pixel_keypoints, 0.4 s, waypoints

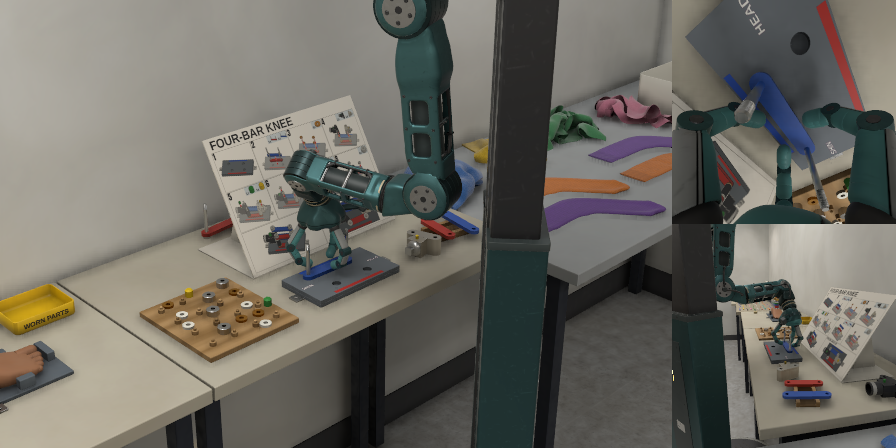R -22 83 2238, 7 92 39, -34 39 -86, 47, tips 0 -31 137, 27 16 137, -29 17 138. Base. Camera 1052, -1 -91 -42

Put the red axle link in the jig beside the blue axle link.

R484461495493533494483552496t500500499i500500500m503498499
